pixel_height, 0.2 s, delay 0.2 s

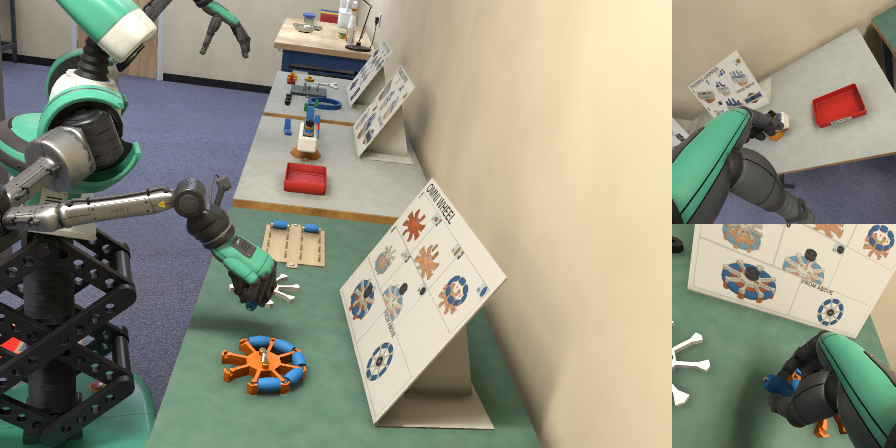R -70 592 1055, 4 98 20, 98 0 -20, 7, tips 15 31 124, 16 63 125, 7 45 63, -10 43 56, -22 41 51. L -268 315 1912, 0 100 0, -94 0 -33, 96, tips 15 12 123, 21 -106 124, 4 -106 125, -13 -107 122, -28 -104 102. Base. Camera 663, 5 38 92, 99 -13 0

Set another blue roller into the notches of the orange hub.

R236330050504539499493t501514496i502486496m500500500r500500500l501499501 L224051348 B500500500
